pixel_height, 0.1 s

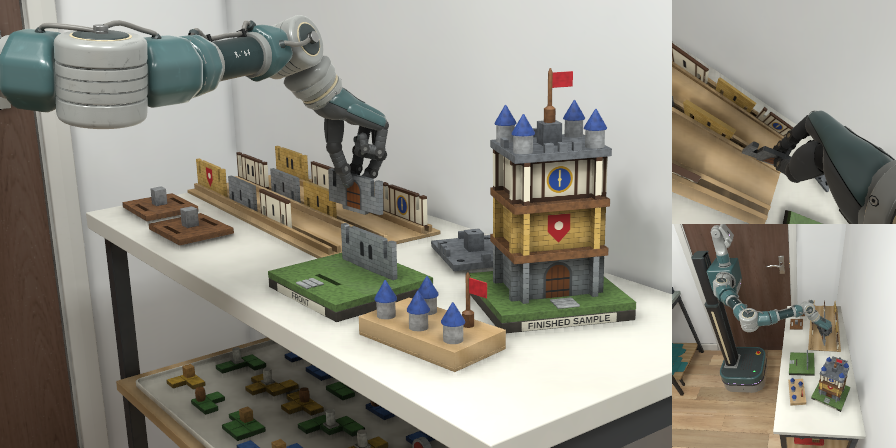R 13 342 1397, 0 100 1, 86 0 51, 3, tips 14 34 124, 24 50 126, 6 54 125, -10 40 61, -21 40 55. Base. Camera 438, -1 28 96, 100 4 0

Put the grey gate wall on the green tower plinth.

R348165121501499496497t502512496i499498499m500496498r500500498l500500498 B500500500
